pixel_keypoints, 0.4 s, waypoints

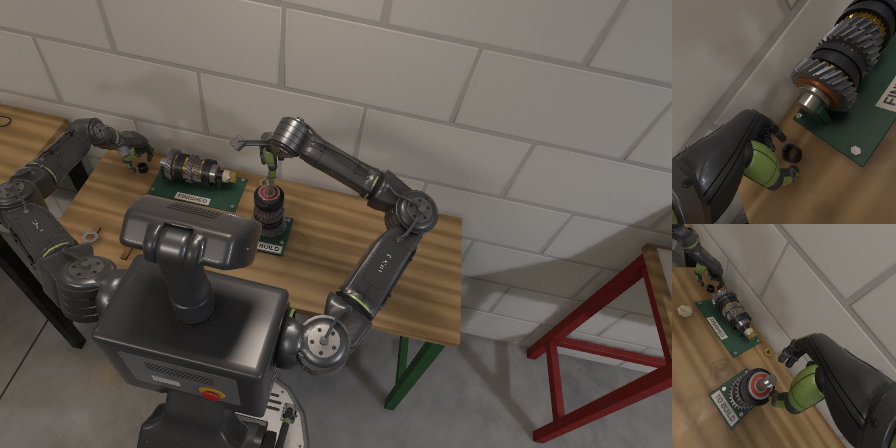R -164 -137 1135, -16 61 78, -25 -79 57, 46, tips 15 17 124, 24 77 125, 6 77 126, -10 41 66, -21 39 60. L -596 -186 1410, -11 59 80, -55 63 -54, 28, tips 15 -17 124, 15 -76 125, 6 -44 74, -10 -41 66, -22 -39 60. Base. Camera 1895, 12 -59 -80

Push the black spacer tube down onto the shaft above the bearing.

R436360500435432498431400502t500501500i500500500m500500500r500500499l500500499 L297370507302418508312407505t500500500i500500500m500500500r500500499l500500500 B500500500
